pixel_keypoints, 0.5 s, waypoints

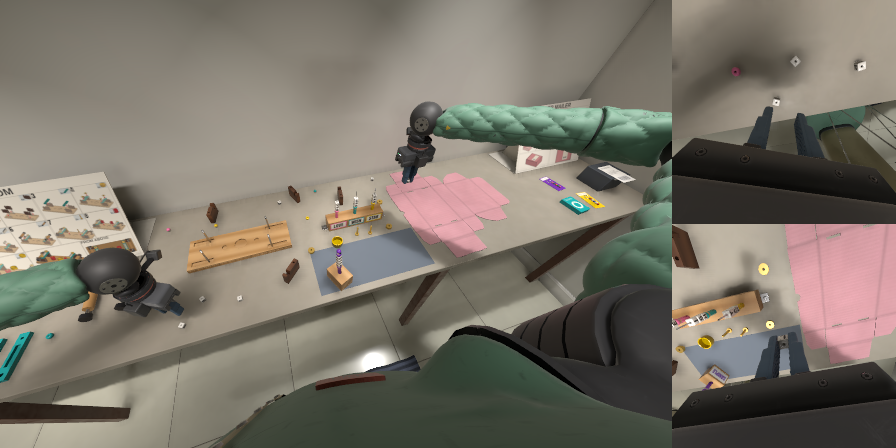R 252 -158 787, -1 66 76, 95 -23 20, 13. L -435 225 591, 0 65 76, 99 11 -9, 31. Base. Head -17 49. Camera 698, 0 -65 -76

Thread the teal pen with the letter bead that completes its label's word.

R580385503567433504572431501 L315621583348647569333641571 E505499
